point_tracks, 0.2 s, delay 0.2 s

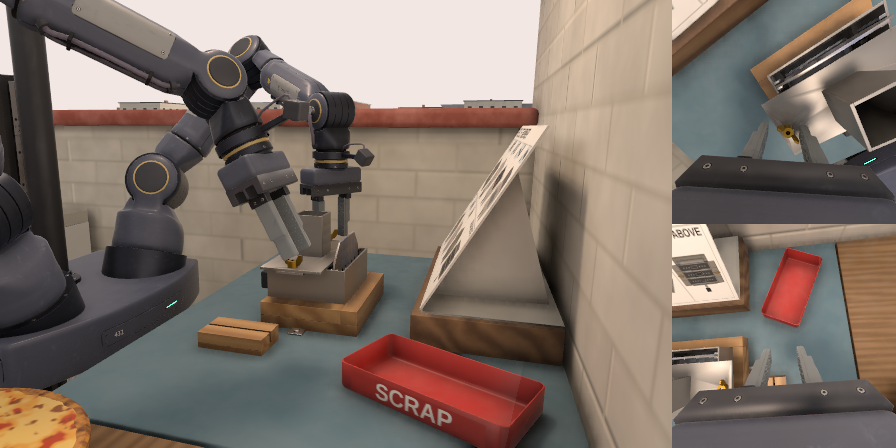R -54 27 629, 44 89 5, -29 19 -94, 36. L -9 14 941, 0 98 20, -79 12 -60, 44. Camera 1154, 1 -98 -20
0: (250.3, 159.0, 0.624)
1: (300.6, 239.0, 0.655)
2: (284.6, 249.1, 0.603)
10: (330.2, 167.1, 0.917)
11: (316.8, 232.5, 0.922)
12: (343.6, 228.2, 0.960)

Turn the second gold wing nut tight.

0: (250.5, 159.0, 0.624)
1: (300.8, 239.0, 0.655)
2: (284.8, 249.1, 0.603)
10: (329.2, 166.9, 0.922)
11: (315.6, 232.0, 0.926)
12: (342.4, 227.7, 0.964)
